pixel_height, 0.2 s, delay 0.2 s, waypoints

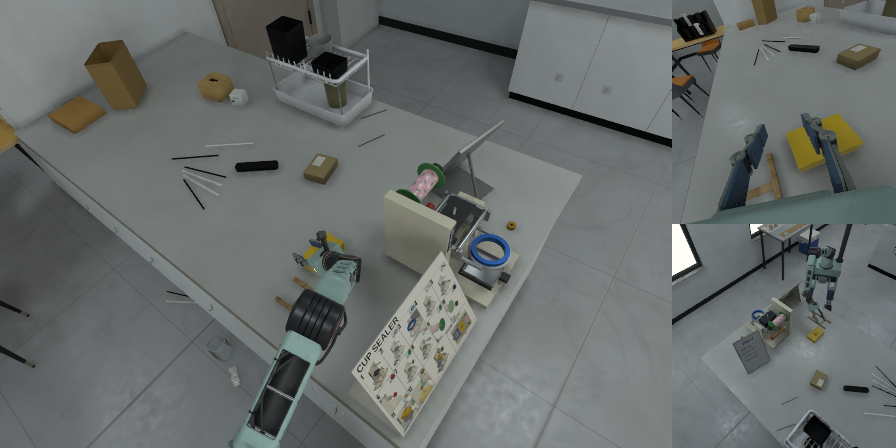R -226 1096 766, -55 55 63, 74 -4 67, 62. Base. Camera 1243, -9 78 62, 99 11 0

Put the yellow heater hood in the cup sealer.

R312249122497508501500 B500500500
